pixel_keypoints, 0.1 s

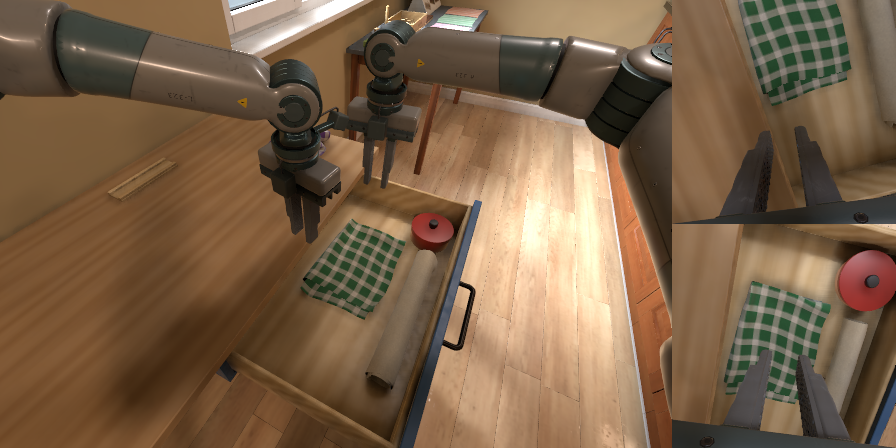R 88 -98 683, 0 69 72, 93 27 -26, 27. L -59 13 585, -1 67 74, 80 45 -39, 25. Base. Head -6 46. Camera 1378, 0 -69 -72

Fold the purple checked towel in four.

R551361455534434459556441462 L453416525466498525451478527 B500500500 E500499
